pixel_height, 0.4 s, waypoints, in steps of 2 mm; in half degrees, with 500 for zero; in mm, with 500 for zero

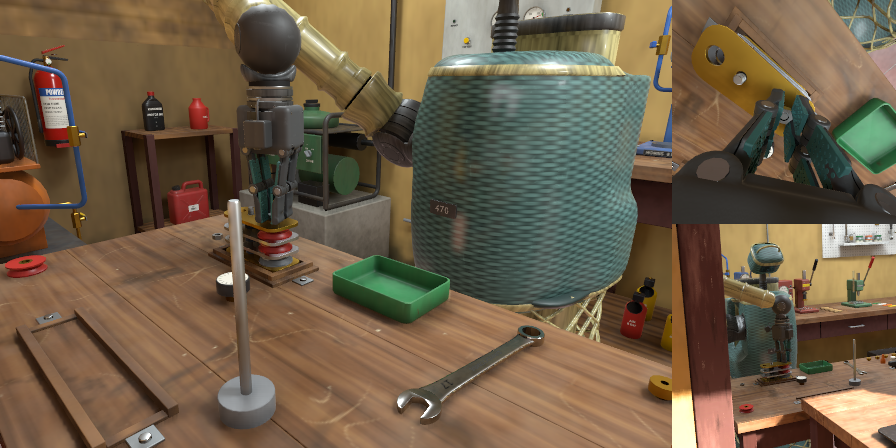R -91 176 637, 0 100 0, 94 0 -33, 12. Camera 1075, 0 30 95, 100 0 0

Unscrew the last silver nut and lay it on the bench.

R273207449500406500488
